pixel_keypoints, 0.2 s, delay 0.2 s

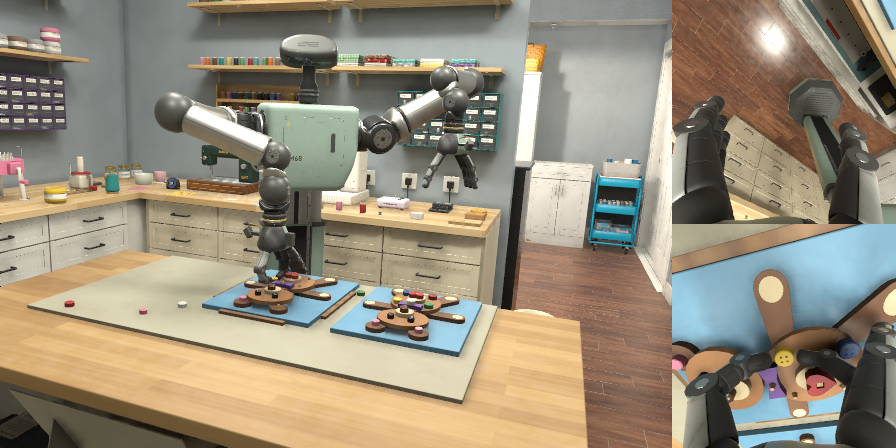R -155 145 1412, -3 98 19, 49 -15 86, 25, tips 0 -22 127, 23 96 135, 0 21 129, -23 103 129. L 334 -121 1671, -4 98 20, -95 2 -31, 126, tips 0 76 145, 23 -74 147, 0 -74 147, -23 -74 147. Base. Camera 1324, 4 -98 -19

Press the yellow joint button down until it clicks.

R438513500431587498443580502t500498501i500506494m500501501r500500500 L614376500 B500500500
